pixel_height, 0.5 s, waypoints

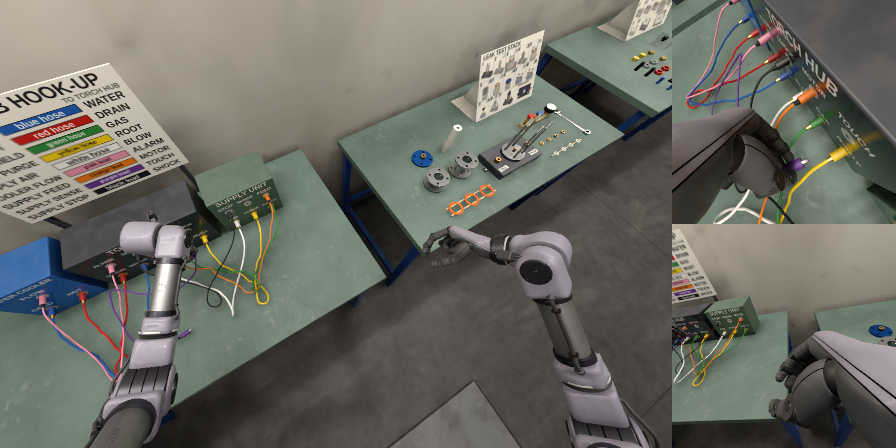R 242 595 199, -63 72 -29, -27 15 95, 23, tips 15 28 125, 22 66 125, 5 66 125, -11 40 66, -27 38 59. L -461 742 259, 36 86 36, 75 -50 43, 7, tips 15 -35 124, 21 -58 126, 5 -57 125, -12 -43 56, -28 -40 50. Base. Head 0 64. Camera 874, 0 90 44, 100 0 0

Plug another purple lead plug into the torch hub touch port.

R430255279500500500501t500500500i500500500m500500500r500500500l500500500 L192252130500500499493t502487496i499509497m500505497r500500500l500500500 B500500500 E500500
